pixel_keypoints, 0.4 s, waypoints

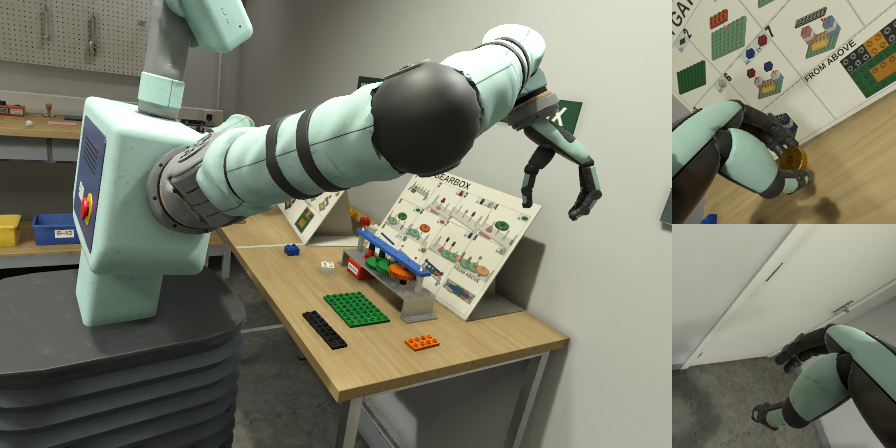R 293 -25 615, -13 95 30, 89 24 -38, 46, tips 13 10 105, 20 68 106, 5 69 106. L -225 -125 1455, -14 94 30, -82 6 -57, 21, tips 13 -21 104, 20 -54 105, 5 -54 105. Base. Camera 466, 13 -94 -30

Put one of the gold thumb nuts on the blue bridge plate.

R738338500685463501741480498t500500500i500500500m500500500 L460391419452450423459450418t501487496i499507498m500506498 B500500500
